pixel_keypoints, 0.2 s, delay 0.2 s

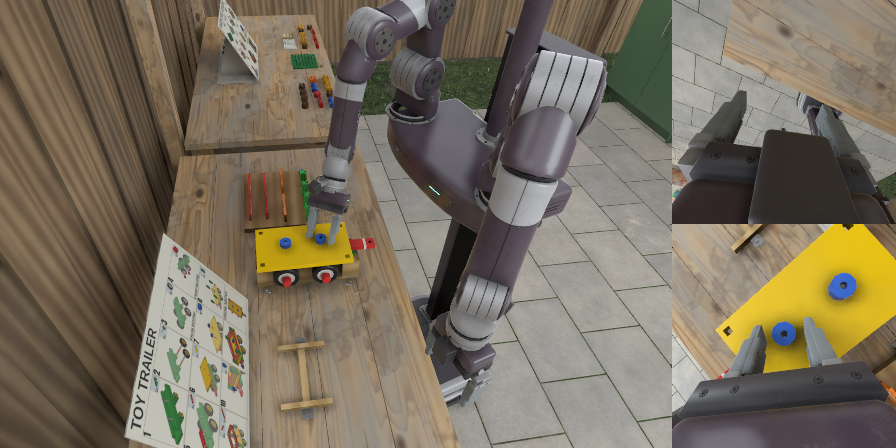R -38 31 1124, -22 95 22, -93 -27 24, 50. L 200 259 768, -3 73 69, -41 -63 65, 94. Base. Camera 1693, 3 -72 -69

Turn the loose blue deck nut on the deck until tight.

R494443491498516498472506488 L628662500593677502633764498 B500500500
